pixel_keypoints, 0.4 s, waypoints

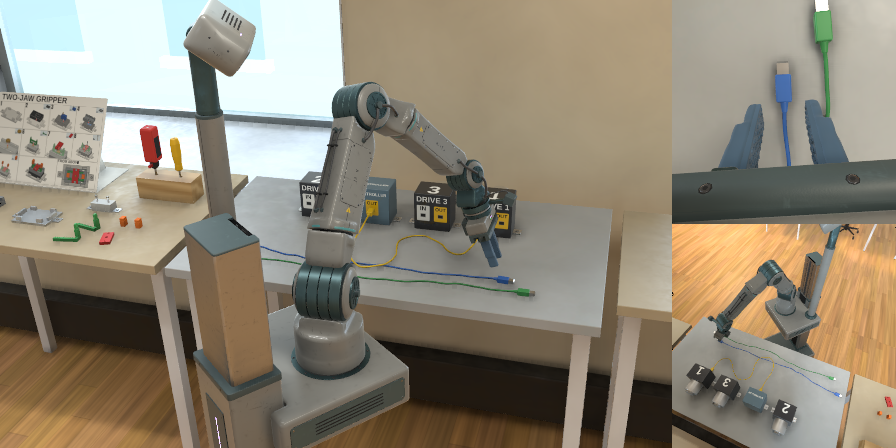R 383 81 1967, 37 87 32, -35 45 -82, 33. Base. Camera 1917, -5 -89 -46

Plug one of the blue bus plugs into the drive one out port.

R648512510665568509660584509 B500500500
